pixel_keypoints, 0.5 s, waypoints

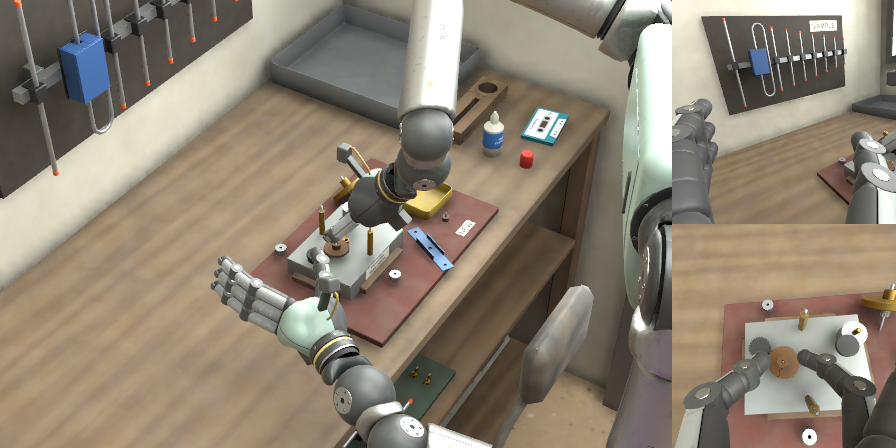R 6 4 1753, -50 38 77, 55 -55 63, 25, tips 0 -22 145, 23 103 129, 0 20 147, -23 102 129. L -85 58 1502, -51 -66 55, 81 -17 55, 126, tips 0 76 145, 23 -74 147, 0 -74 147, -23 -74 147. Base. Camera 1249, -1 -76 -65

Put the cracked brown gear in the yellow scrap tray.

R542474509494532508511506510t500499500i500501500m500500500r500500501 L481658500481548500389579500 B500500500
